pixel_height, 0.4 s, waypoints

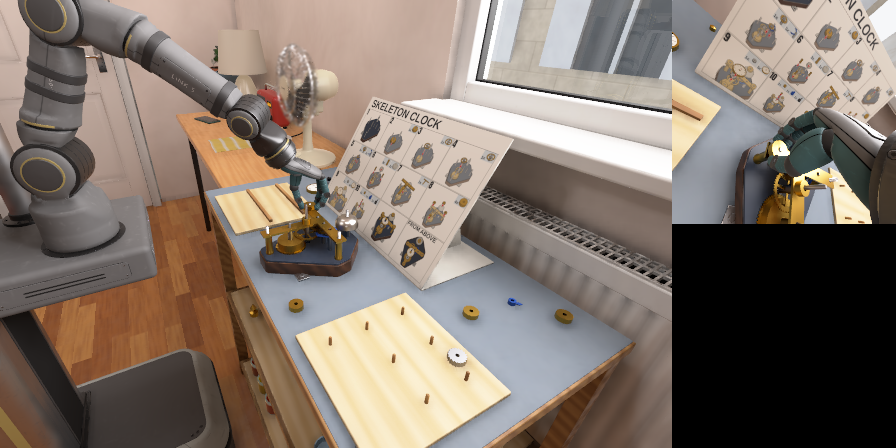R -56 338 676, -1 100 0, 98 1 19, 17, tips 13 26 104, 21 55 106, 5 56 106. Base. Camera 428, 0 50 87, 100 -1 0

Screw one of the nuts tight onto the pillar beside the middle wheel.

R308203090500579499485t502509498i498491498m500493498 B500500500
